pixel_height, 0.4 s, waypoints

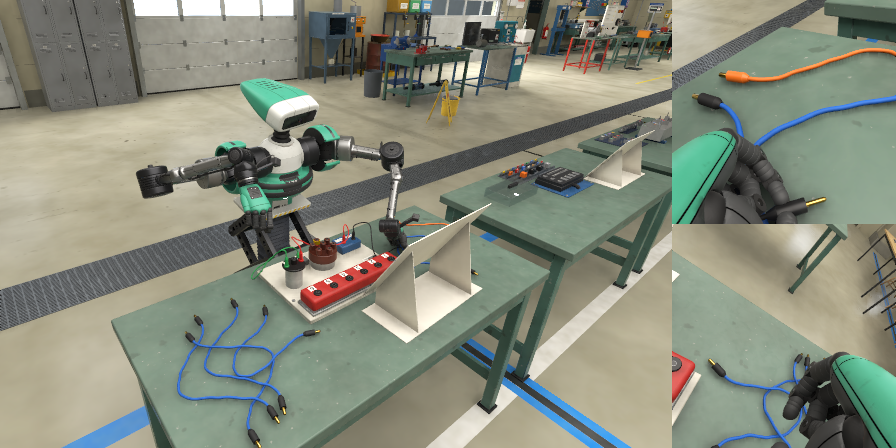R -192 626 1085, -1 100 1, 52 1 -85, 10, tips 17 29 106, 18 64 108, 7 44 74, -10 40 66, -22 39 59. L 326 918 1475, 49 87 2, 6 -1 -100, 1, tips 18 -34 107, 19 -55 108, 7 -44 69, -10 -40 61, -21 -40 55. Base. Camera 917, 2 48 88, 100 -4 0

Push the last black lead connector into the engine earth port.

R262229291500500500499t500501501i499501499m500500500r500500500l500500500 L406247004500500500499t501490495i502509495m500500495r500499496l500500498 B500500500
